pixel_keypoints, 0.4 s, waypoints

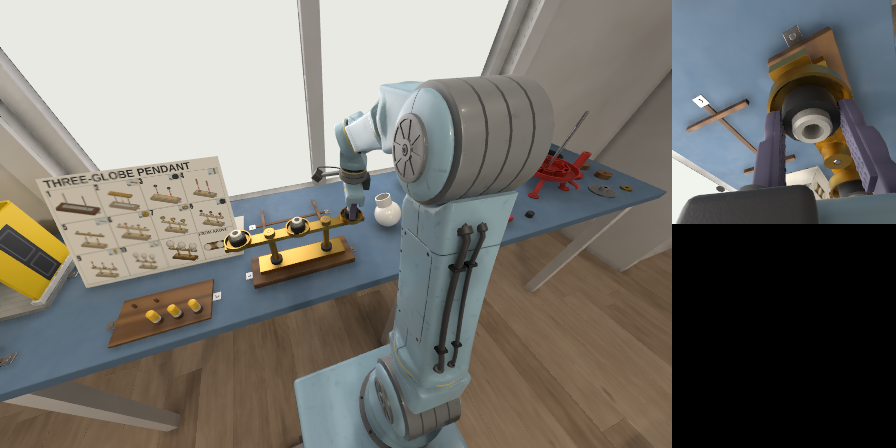R 42 -53 631, 0 72 69, 5 69 -72, 37. Base. Camera 1429, 0 -72 -69

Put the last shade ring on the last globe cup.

R521416493523468477514477512 B500500500
